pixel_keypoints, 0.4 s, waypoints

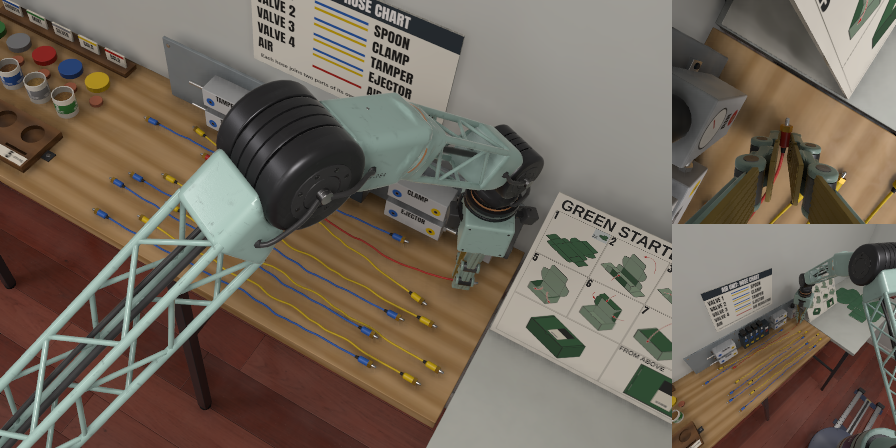R 240 98 1408, -5 57 82, -14 81 -57, 11. Base. Camera 2098, 5 -57 -82

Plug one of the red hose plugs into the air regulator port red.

R639521492623567490627580495 B500500500
